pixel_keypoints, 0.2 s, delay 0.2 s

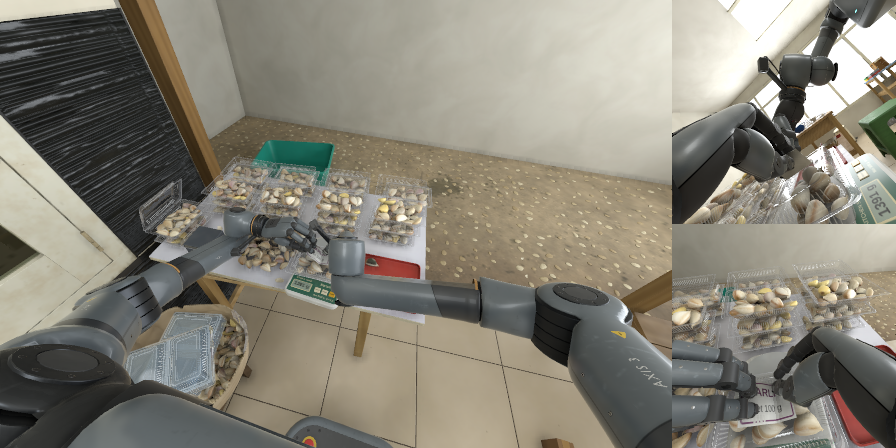R -20 74 716, -52 36 77, 65 -42 63, 0, tips 19 38 124, 24 55 125, 6 44 75, -13 40 67. L -76 68 691, 76 57 31, -60 43 68, 0, tips 16 -39 123, 24 -54 125, 6 -56 125, -13 -50 121. Base. Head 16 46. Camera 661, 0 -70 -72

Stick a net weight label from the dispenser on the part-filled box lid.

R516519508489543503495536511t496499500i500501500m500500500r500500500 L434498503466538514475530491t501515500i501490500m500491500r499487500 B500500500 E499500
